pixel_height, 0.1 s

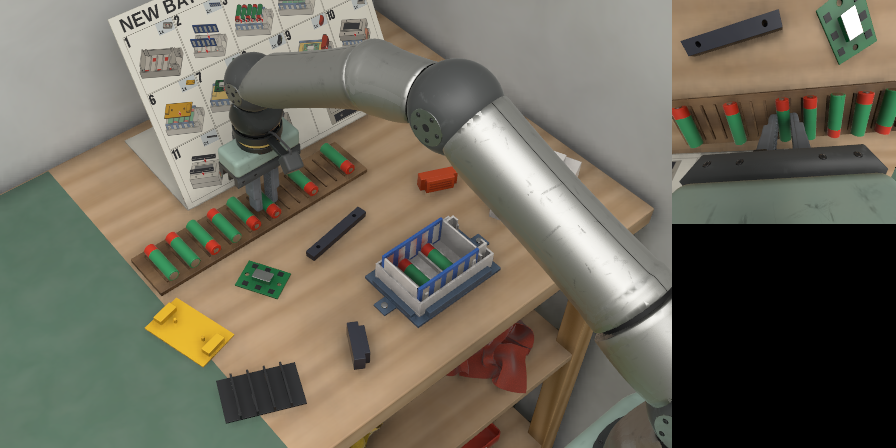R -109 1038 962, 0 100 0, -77 0 -64, 17. Base. Camera 1065, 0 75 66, 100 0 0

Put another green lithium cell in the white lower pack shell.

R262192037500500500496
